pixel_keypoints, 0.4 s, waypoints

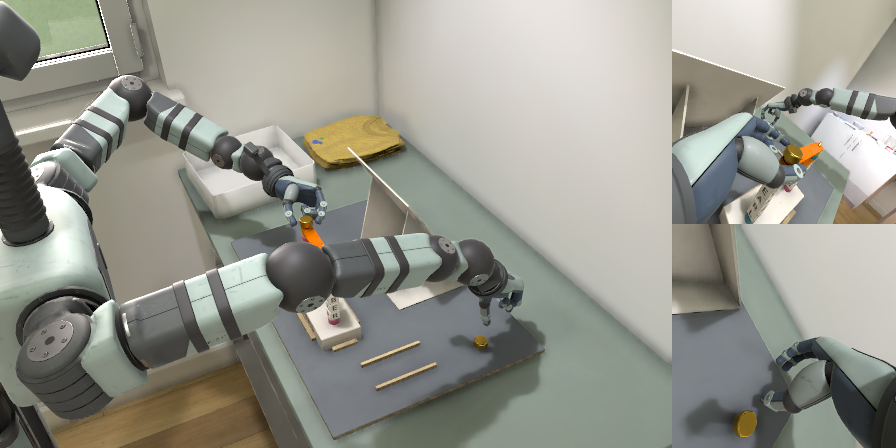R 282 155 1151, 7 81 58, 76 -42 50, 39, tips 12 13 105, 20 65 105, 5 65 105, -8 34 55. L -54 -8 1180, 4 74 -67, -100 8 2, 19, tips 13 -17 104, 12 -61 105, 5 -36 61, -8 -34 54. Base. Camera 1629, -7 -81 -58

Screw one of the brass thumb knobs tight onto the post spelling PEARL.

R663550500649641501668618499t500500500i500500500m500500500r500500500 L465426500457496499481492501t500501500i500499500m500500501r500500501 B500500500
